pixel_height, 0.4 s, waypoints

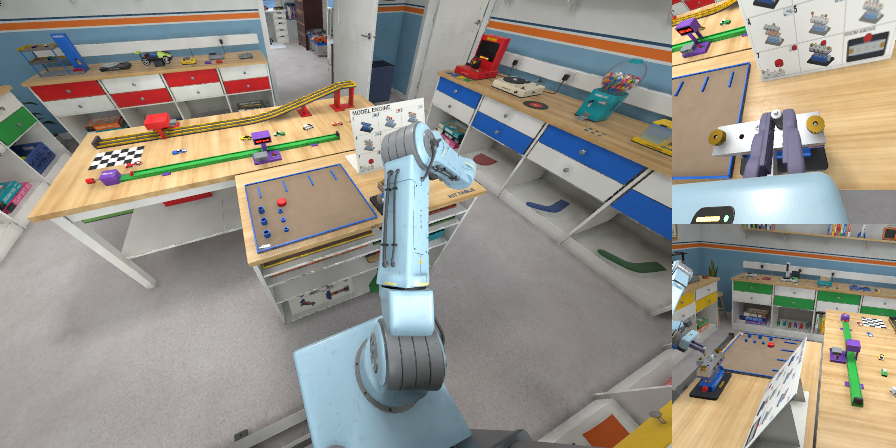R 320 499 758, -39 37 85, 91 0 42, 11. Base. Camera 696, 0 75 66, 100 0 0

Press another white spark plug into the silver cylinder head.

R415168171500500500489 B500500500
